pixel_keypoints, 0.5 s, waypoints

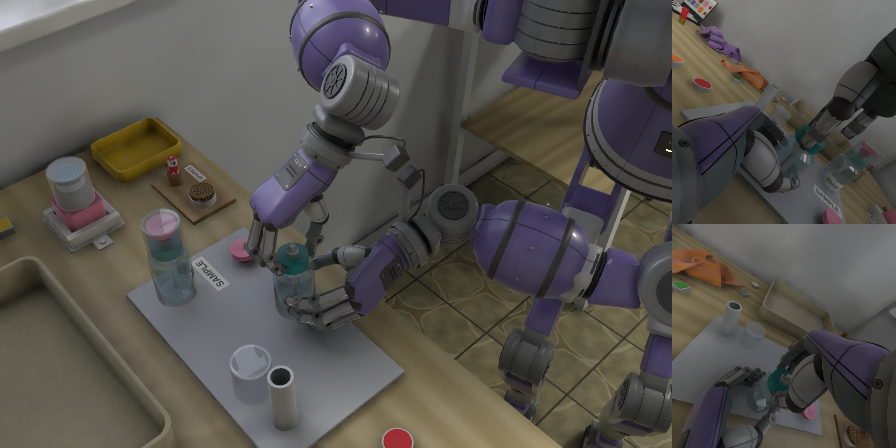R -53 38 904, 2 71 70, -87 36 -34, 31, tips 14 24 124, 24 70 125, 6 70 125, -10 42 56. L -48 80 942, -94 14 30, 12 -70 70, 47, tips 15 -14 124, 20 -76 125, 3 -76 126, -13 -74 121. Base. Camera 769, 0 -71 -70

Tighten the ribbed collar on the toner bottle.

R449437499469549486442541514t505531489i498484496m500485494r500501499 L551573500465569495459613506t502464490i500519496m500511498r500505499
